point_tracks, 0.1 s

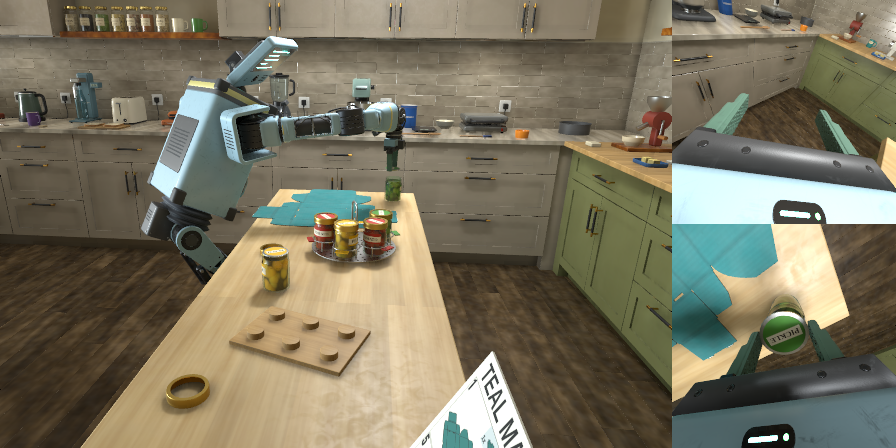R 233 -238 1978, -1 95 33, 39 -30 87, 65. L -147 -486 2363, 78 8 62, 58 27 -77, 94. Base. Camera 553, 1 -95 -32
0: (392.5, 136.7, 1.939)
1: (388.1, 167.7, 1.941)
2: (393.8, 163.8, 2.015)
10: (284.8, 119.8, 2.289)
11: (311.5, 126.3, 2.319)
12: (299.3, 123.8, 2.407)
base: (0.000, 0.000, 0.000)

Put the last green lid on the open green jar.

0: (394.0, 142.7, 1.945)
1: (389.8, 173.5, 1.949)
2: (395.2, 169.5, 2.020)
10: (284.8, 119.8, 2.289)
11: (311.5, 126.3, 2.319)
12: (299.3, 123.7, 2.407)
